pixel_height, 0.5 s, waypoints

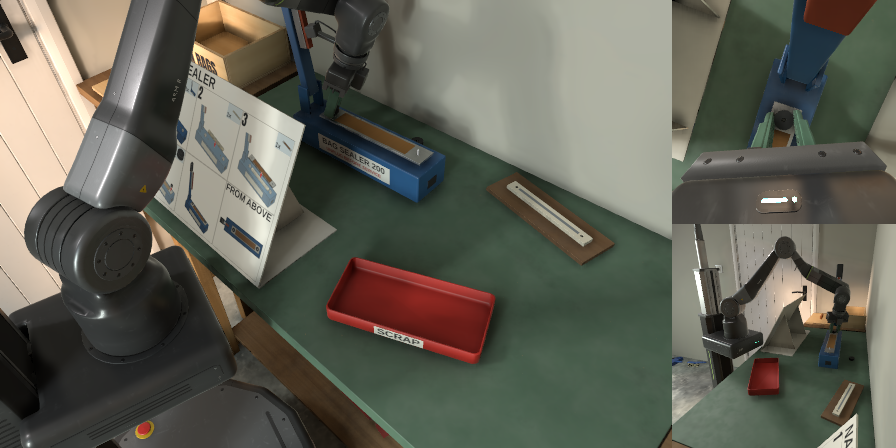R -54 637 987, -32 94 12, 35 0 94, 27. Base. Camera 736, -5 71 70, 100 7 0

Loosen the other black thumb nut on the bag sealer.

R332106100500619499510
